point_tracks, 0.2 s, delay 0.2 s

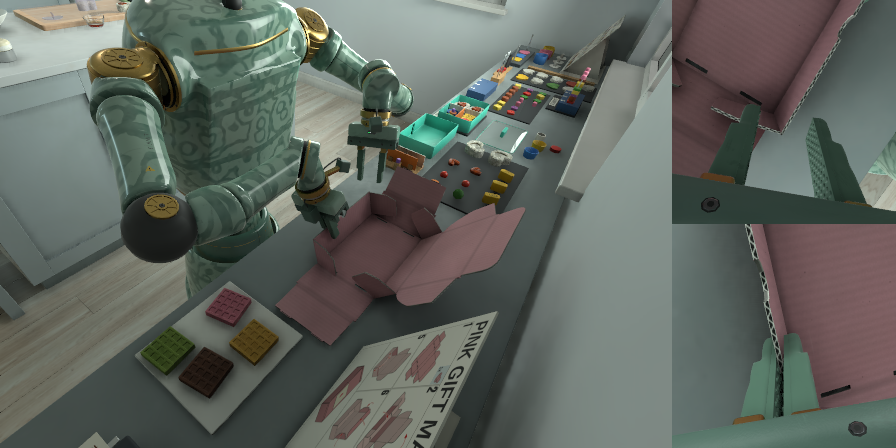R -9 18 816, 27 67 69, 80 25 -55, 3. L 82 -115 855, -5 91 40, -95 -17 27, 36. Base. Camera 1389, 8 -73 -67
0: (315.0, 192.6, 0.733)
1: (327.3, 229.5, 0.822)
2: (335.1, 232.1, 0.810)
10: (373.7, 123.8, 0.807)
11: (357.7, 173.6, 0.863)
12: (380.5, 176.7, 0.848)
base: (0.000, 0.000, 0.000)

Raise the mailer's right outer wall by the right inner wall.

0: (315.2, 194.0, 0.735)
1: (327.3, 230.7, 0.824)
2: (334.6, 233.1, 0.813)
10: (362.8, 135.4, 0.816)
11: (349.7, 183.5, 0.878)
12: (369.2, 188.2, 0.848)
